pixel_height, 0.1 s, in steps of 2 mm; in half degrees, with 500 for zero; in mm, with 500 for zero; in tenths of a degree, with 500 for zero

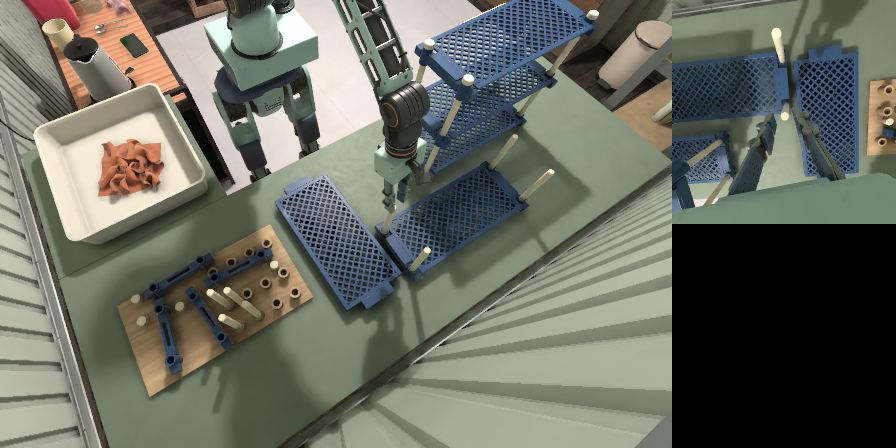R 158 723 392, 11 98 -13, -75 0 -66, 30. Base. Camera 1738, 1 91 41, 100 -1 0

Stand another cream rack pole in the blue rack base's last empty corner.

R395199508500500500500 B500500500
